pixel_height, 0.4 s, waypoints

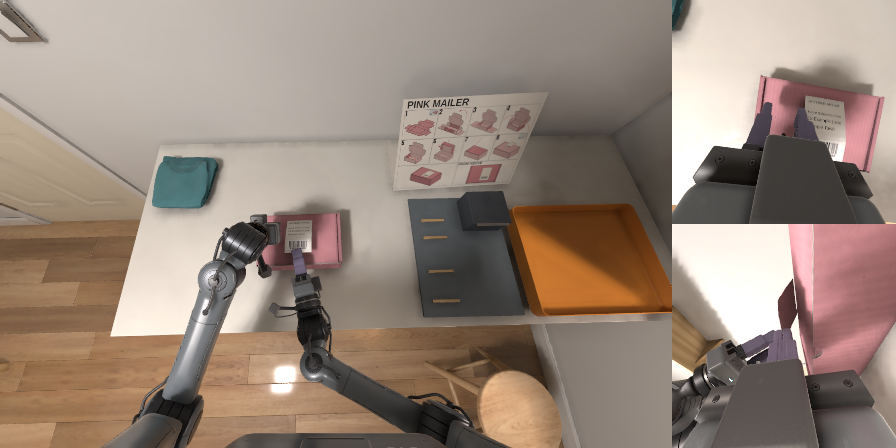R -110 720 190, -24 0 97, 0 100 1, 0. L -188 688 257, -1 87 49, 100 0 3, 34. Base. Head 0 69. Camera 826, 0 93 36, 100 0 0

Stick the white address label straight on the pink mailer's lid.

R297255090485499499501 L297220107481500499500
